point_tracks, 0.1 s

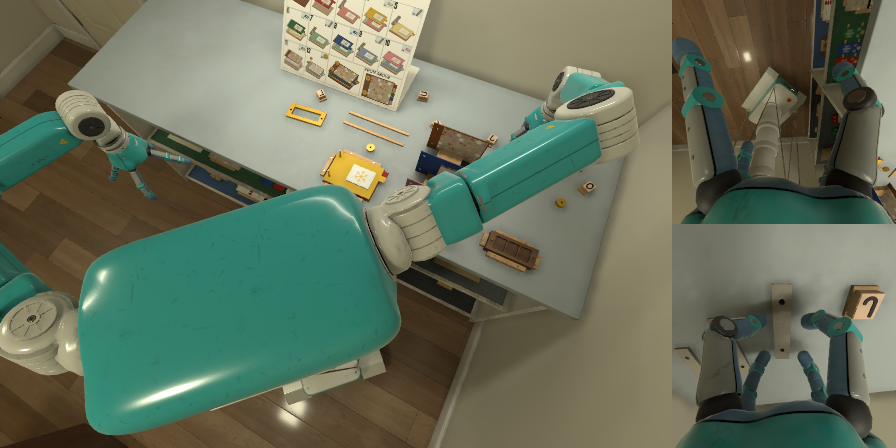R 536 -227 913, 6 35 93, -7 -93 35, 53, tips 0 -33 123, 33 0 123, 0 33 124, -33 0 123. L -456 -129 809, 7 34 94, -21 -91 35, 124, tips 0 69 123, 93 0 111, 0 -69 123, -95 0 110. Base. Camera 845, -6 -34 -94
0: (550.4, 113.1, 0.801)
1: (530.5, 152.8, 0.900)
2: (523.1, 130.8, 0.926)
3: (0.000, -0.033, 0.123)
4: (0.033, 0.000, 0.123)
5: (0.000, 0.033, 0.124)
6: (-0.033, 0.000, 0.123)
10: (117.5, 143.2, 0.697)
11: (150.6, 146.6, 0.834)
12: (151.3, 196.6, 0.784)
13: (0.000, 0.069, 0.123)
14: (0.093, 0.000, 0.111)
15: (0.000, -0.069, 0.123)
16: (-0.095, 0.000, 0.110)
base: (0.000, 0.000, 0.000)

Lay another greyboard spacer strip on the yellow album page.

0: (549.7, 115.3, 0.806)
1: (529.7, 154.6, 0.905)
2: (522.7, 132.6, 0.931)
5: (0.000, 0.033, 0.123)
10: (117.5, 143.2, 0.697)
11: (150.6, 146.7, 0.834)
12: (151.2, 196.5, 0.784)
13: (0.000, 0.068, 0.123)
14: (0.097, 0.000, 0.108)
16: (-0.097, 0.000, 0.108)
